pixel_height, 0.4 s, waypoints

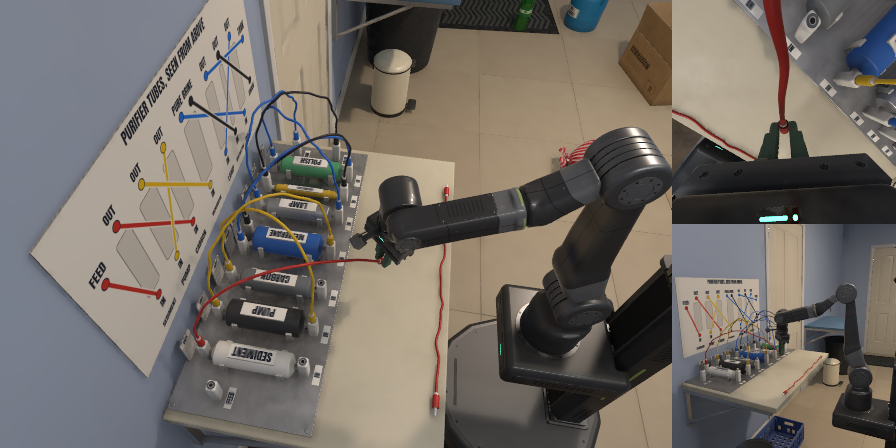R 104 885 581, -6 100 7, -59 -9 80, 14. Base. Camera 999, 0 79 61, 100 0 0

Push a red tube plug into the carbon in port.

R356262140473517540487
